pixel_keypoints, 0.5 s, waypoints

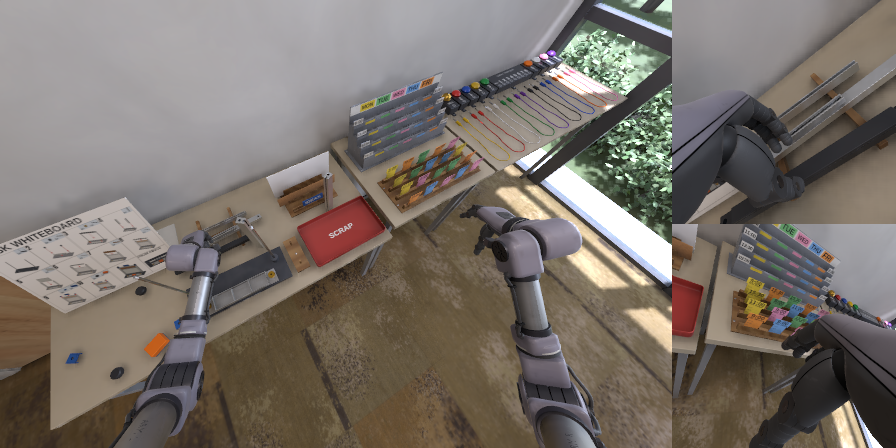R 400 25 659, 0 45 89, 0 -89 45, 96, tips 15 -12 123, 26 105 124, 5 106 125, -16 106 122, -40 102 103. L -481 90 859, -2 42 91, 49 79 -36, 38, tips 15 -20 125, 23 -73 125, 5 -73 125, -11 -40 66, -27 -38 60. Base. Head 0 63. Camera 885, 0 -45 -89

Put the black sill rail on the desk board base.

R660481500t500500500 L362521537381549530376527534t500500500i500499500m500500500r500500499l500500500 B500500500
